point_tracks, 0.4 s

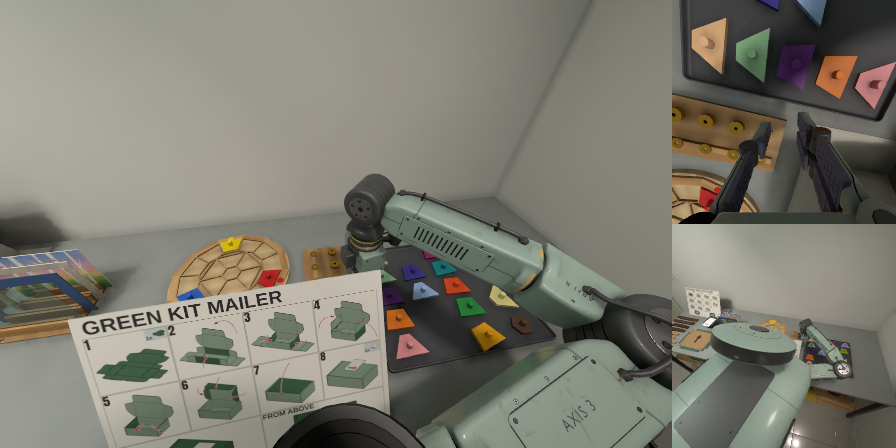R 58 145 561, 0 76 65, 39 60 -70, 33. Base. Camera 1353, 0 -77 -64
0: (363.3, 249.2, 0.483)
1: (354.3, 275.8, 0.580)
2: (364.7, 293.4, 0.542)
base: (0.000, 0.000, 0.000)

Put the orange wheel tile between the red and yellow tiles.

0: (404.5, 267.9, 0.460)
1: (388.1, 292.4, 0.557)
2: (401.3, 311.9, 0.519)
